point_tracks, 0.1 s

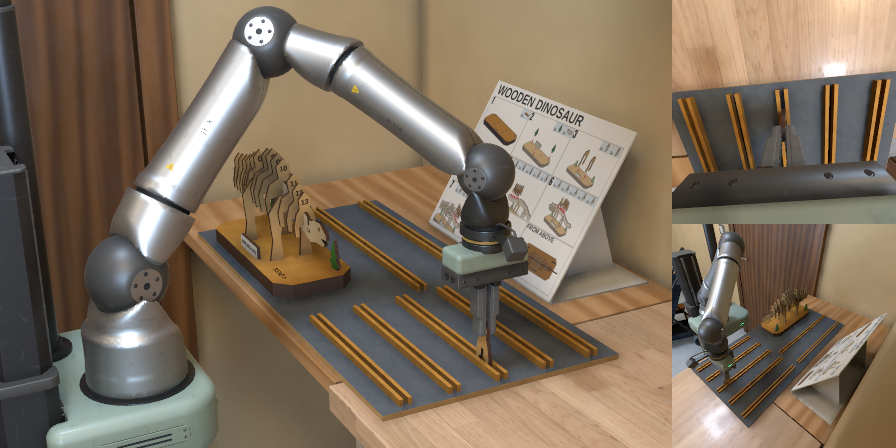R 207 141 1563, 4 94 34, -91 17 -38, 5. Base. Camera 750, -3 -94 -34
0: (484.2, 243.8, 1.522)
1: (491.1, 322.3, 1.567)
2: (475.6, 325.9, 1.558)
base: (0.000, 0.000, 0.000)

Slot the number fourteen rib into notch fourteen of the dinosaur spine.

0: (484.2, 243.7, 1.522)
1: (489.6, 322.6, 1.567)
2: (477.1, 325.5, 1.559)
